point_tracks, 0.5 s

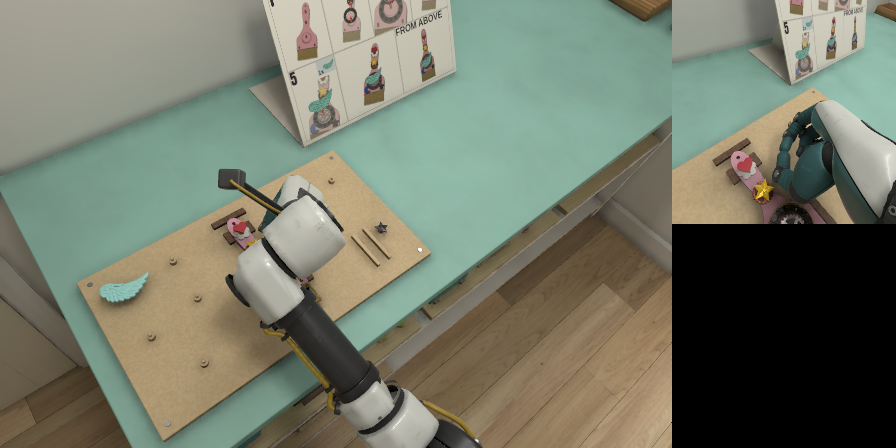R -102 -9 741, -50 33 80, 38 -75 54, 0, tips 18 39 106, 20 52 107, 7 43 66, -9 40 58, -21 40 53. Base. Camera 670, 10 -55 -83
0: (303.6, 186.3, 0.645)
1: (265.9, 221.7, 0.735)
2: (271.8, 212.1, 0.746)
3: (0.018, 0.039, 0.106)
4: (0.020, 0.052, 0.107)
5: (0.007, 0.043, 0.066)
6: (-0.009, 0.040, 0.058)
7: (-0.021, 0.040, 0.053)
base: (0.000, 0.000, 0.000)

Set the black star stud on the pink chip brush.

0: (364.1, 172.8, 0.662)
1: (319.7, 223.9, 0.738)
2: (320.4, 205.2, 0.757)
3: (0.017, 0.025, 0.107)
4: (0.017, 0.068, 0.107)
5: (0.006, 0.043, 0.075)
6: (-0.010, 0.040, 0.065)
7: (-0.022, 0.040, 0.058)
